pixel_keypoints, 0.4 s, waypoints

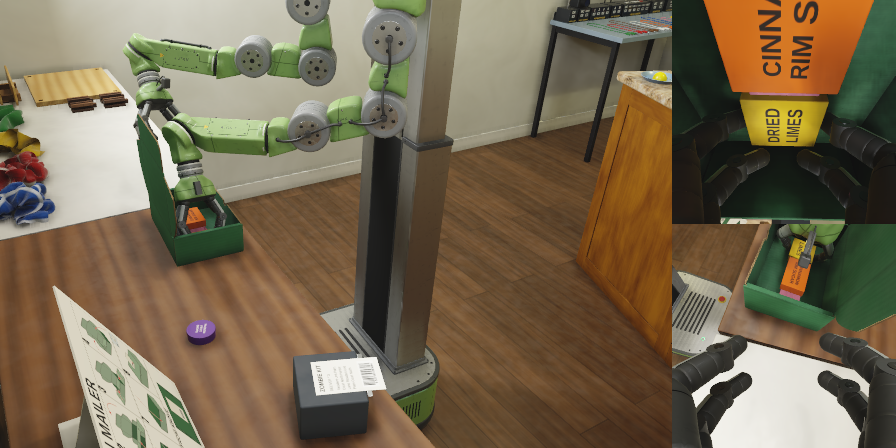R -457 -228 1642, 28 96 -10, -70 12 -70, 59, tips 18 -38 147, 18 38 147, -18 38 146, -18 -37 147. L -313 34 1471, 19 98 8, 89 -21 41, 54, tips 18 34 147, 18 -36 147, -18 -20 144, -18 20 144. Base. Camera 800, 3 -87 -50

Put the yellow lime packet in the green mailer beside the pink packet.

R318308500343370502314372498t500500500i500500500m500500500r500500500 L358446500384514501352525499t500503500i500497500m500498500r500502500 B500500500
